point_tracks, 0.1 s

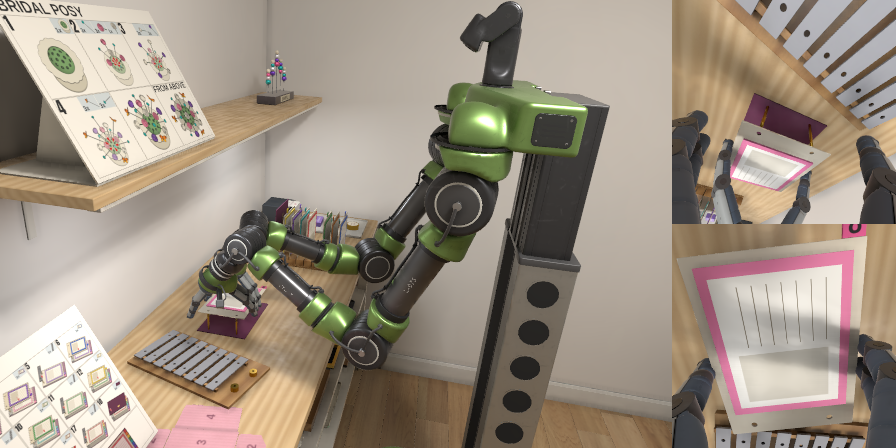R -287 212 1351, -3 93 37, 98 10 -19, 126, tips 0 -73 146, 12 73 146, -12 73 146. L -286 220 1231, -5 76 65, -99 6 -15, 126, tips 0 79 144, 12 -78 145, -12 -78 145. Base. Camera 760, 6 -93 -36
0: (228.8, 260.7, 1.307)
1: (206.7, 296.3, 1.365)
2: (256.1, 303.3, 1.337)
3: (0.000, -0.073, 0.146)
4: (0.012, 0.073, 0.146)
5: (-0.012, 0.073, 0.146)
10: (216.8, 277.9, 1.152)
11: (191.9, 312.7, 1.220)
12: (251.1, 308.0, 1.241)
13: (0.000, 0.079, 0.144)
14: (0.012, -0.078, 0.145)
15: (-0.012, -0.078, 0.145)
base: (0.000, 0.000, 0.000)

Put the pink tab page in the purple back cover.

0: (228.9, 260.8, 1.306)
1: (208.8, 296.7, 1.363)
2: (254.1, 303.2, 1.337)
3: (0.000, -0.066, 0.148)
4: (0.012, 0.067, 0.148)
5: (-0.012, 0.067, 0.148)
10: (219.5, 284.9, 1.135)
11: (191.8, 325.5, 1.184)
12: (251.5, 313.6, 1.230)
13: (0.000, 0.078, 0.143)
14: (0.012, -0.078, 0.144)
15: (-0.012, -0.078, 0.144)
